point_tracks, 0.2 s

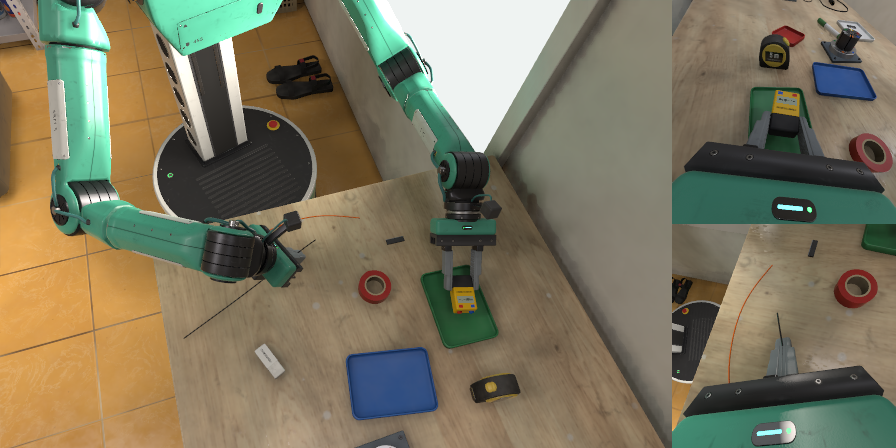R -74 63 893, 43 9 90, 65 66 -37, 0. L 234 111 875, 0 100 9, -100 0 -7, 39. Camera 854, 7 -47 -88
0: (260.4, 254.1, 0.785)
1: (292.9, 252.3, 0.896)
2: (299.4, 259.5, 0.889)
10: (461.9, 218.2, 0.864)
11: (444.7, 282.3, 0.873)
12: (475.6, 281.9, 0.877)

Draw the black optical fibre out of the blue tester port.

0: (266.4, 255.0, 0.794)
1: (296.1, 251.2, 0.907)
2: (302.5, 258.6, 0.901)
10: (462.1, 221.4, 0.874)
11: (447.6, 284.7, 0.883)
12: (473.2, 284.4, 0.886)
